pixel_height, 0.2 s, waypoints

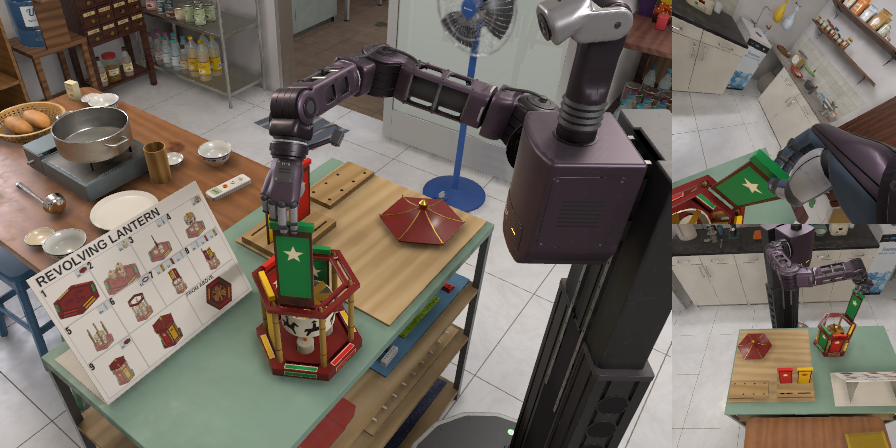R -81 649 817, -4 100 0, -14 0 -99, 8, tips 13 26 104, 20 47 105, 5 47 105, -8 34 53, -17 31 49. Base. Camera 1049, 0 62 78, 100 0 0

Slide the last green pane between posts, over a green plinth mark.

R291227395500500500492t501506498i499496499m500497499r500500500l500501500 B500500500
